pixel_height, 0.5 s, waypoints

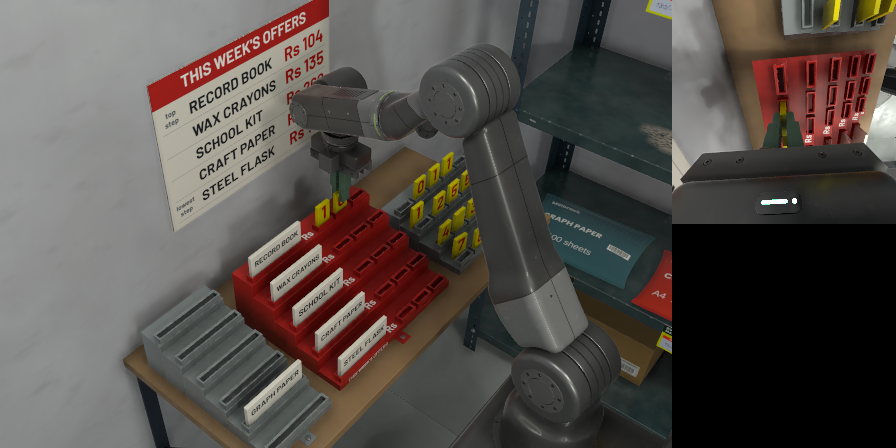R 8 954 1160, 0 100 0, 76 0 -65, 7. Base. Camera 1129, 0 67 75, 100 0 0

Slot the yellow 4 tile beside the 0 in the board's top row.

R340192174500500500515 B500500500
